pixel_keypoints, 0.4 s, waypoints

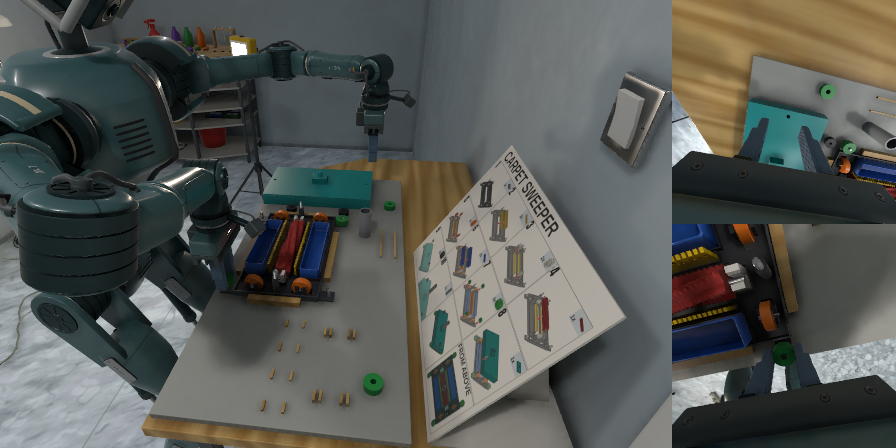R -210 100 746, 1 83 56, -12 56 -82, 28. L 96 -185 1026, 1 83 56, -11 55 -83, 42. Base. Camera 543, 0 -83 -55

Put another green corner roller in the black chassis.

R379508510392579494389590525 L538325500
